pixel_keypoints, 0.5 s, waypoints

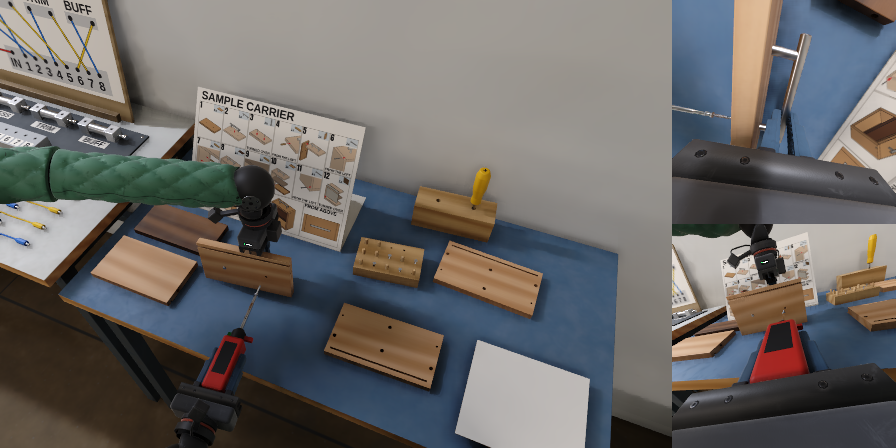R -205 257 924, 25 -71 65, 97 19 -16, 42. L -160 72 1077, 0 67 74, 25 -72 65, 11. Base. Camera 931, 0 -65 -76

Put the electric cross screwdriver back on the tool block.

R369775507383681507408691508 L421492500429542496426552503 B500500500
